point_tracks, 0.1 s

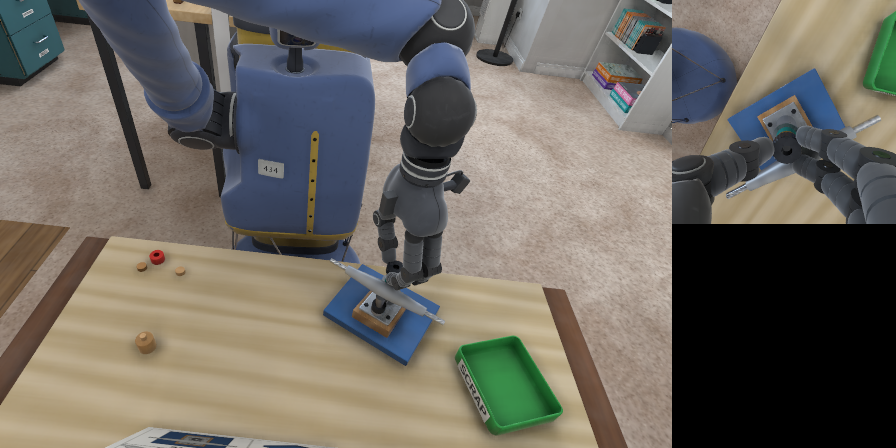R 94 62 656, -9 71 70, 39 67 -63, 19, tips 0 -21 176, 15 21 177, -15 20 177. Camera 625, 8 -72 -69
0: (411.5, 205.5, 0.573)
1: (389.2, 253.5, 0.668)
2: (401.2, 271.6, 0.644)
3: (0.000, -0.021, 0.176)
4: (0.015, 0.021, 0.177)
5: (-0.015, 0.020, 0.177)

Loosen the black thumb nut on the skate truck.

0: (410.9, 205.4, 0.573)
1: (390.2, 257.3, 0.663)
2: (399.0, 267.2, 0.650)
3: (0.000, -0.012, 0.173)
4: (0.015, 0.014, 0.175)
5: (-0.015, 0.014, 0.176)
